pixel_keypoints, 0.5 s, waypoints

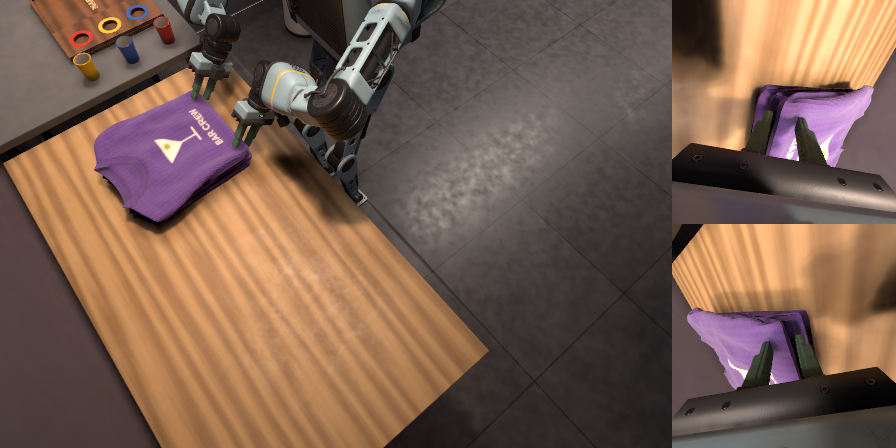R -398 -380 1320, -45 69 56, 62 -21 76, 32. L -261 -229 1247, -47 69 55, -61 20 -77, 32. Base. Camera 1114, 1 -43 -90

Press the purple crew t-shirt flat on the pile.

R382229482365286491380284489 L429303479409359489424356486 B500500500
